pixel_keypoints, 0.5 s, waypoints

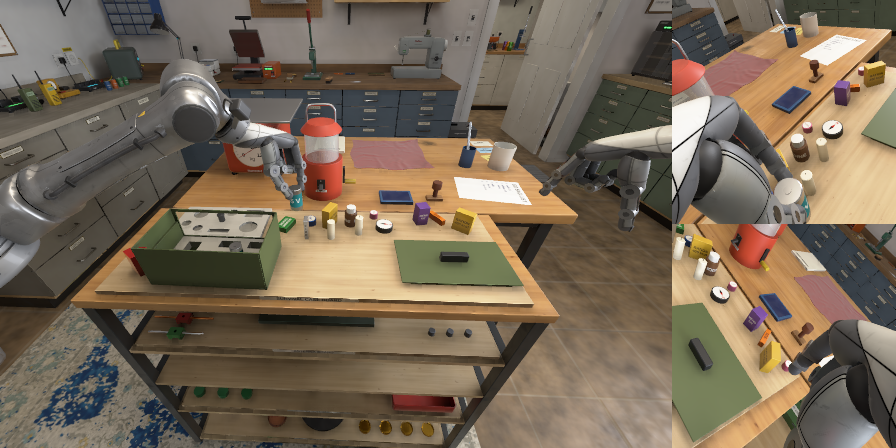R 416 -31 476, 0 81 59, -44 -53 72, 74, tips 9 -10 133, 17 112 134, 7 47 80, -11 43 72. L -83 -72 564, 29 86 42, -53 51 -67, 10, tips 15 -32 134, 17 -68 135, 7 -48 68, -11 -47 60. Base. Head 3 36. Camera 1301, 0 -81 -59

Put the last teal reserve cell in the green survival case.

R785366498772491503716453495t500500500i500500500m500500500r500500500 L386395481409486487416478476t501482495i502517495m500500500r500501500 B500500500
